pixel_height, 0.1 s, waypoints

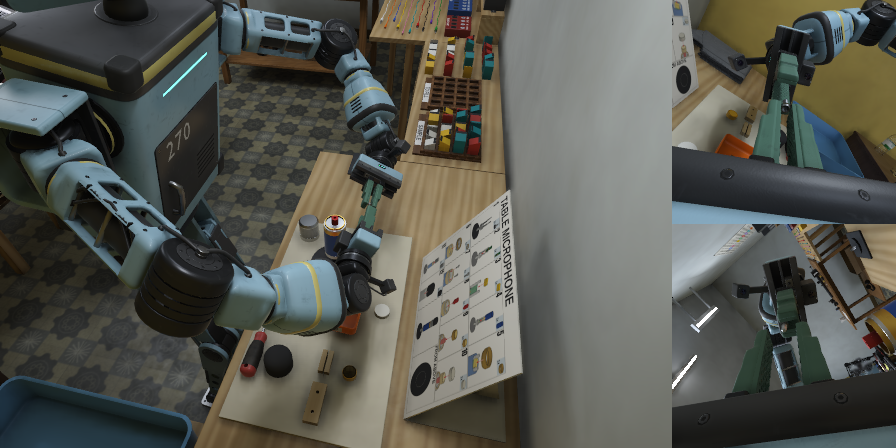R 54 648 663, 23 2 97, -40 91 7, 24. L 61 654 709, -23 -1 -97, -89 -41 21, 8. Base. Camera 889, -1 71 70, 100 2 0

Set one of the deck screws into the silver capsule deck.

R356230234497507511500 L368203236501501500499 B500500500
